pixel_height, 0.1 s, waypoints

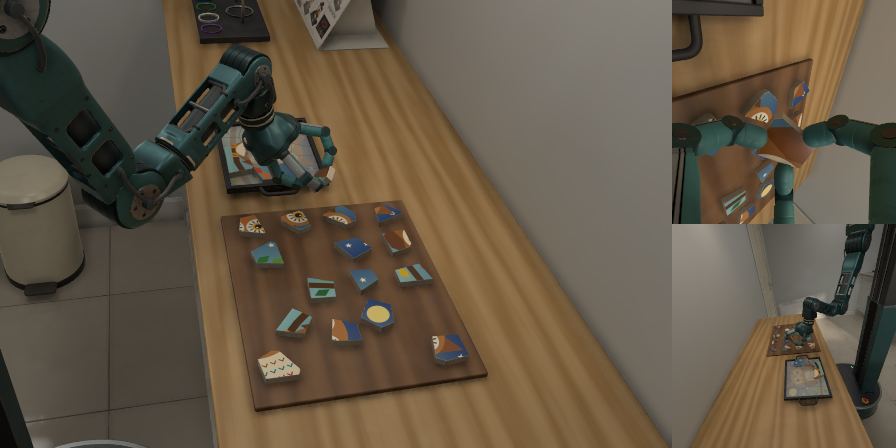R 26 716 1007, 75 66 -5, 62 -72 -30, 36, tips 0 -26 136, 24 14 136, -22 13 137. Base. Camera 809, 4 63 78, 100 -7 0

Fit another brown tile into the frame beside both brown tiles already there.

R318169095483450496486t500506497i488494494m512493492 B500500500
